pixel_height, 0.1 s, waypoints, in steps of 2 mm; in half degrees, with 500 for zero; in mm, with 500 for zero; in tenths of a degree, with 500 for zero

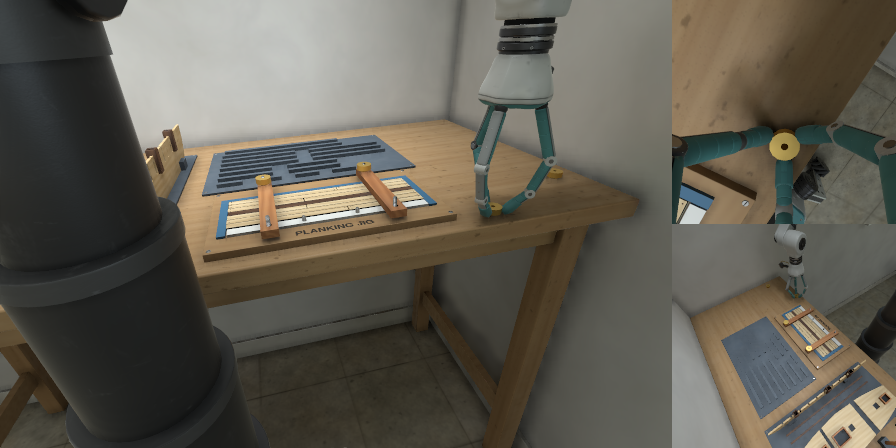R 220 236 457, -1 100 0, 22 0 -98, 22, tips 0 -17 200, 15 9 199, -15 9 200. Base. Camera 1070, -3 49 87, 100 6 0

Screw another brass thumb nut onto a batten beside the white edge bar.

R492204417500500500484t500512496i484491494m516491494 B500500500
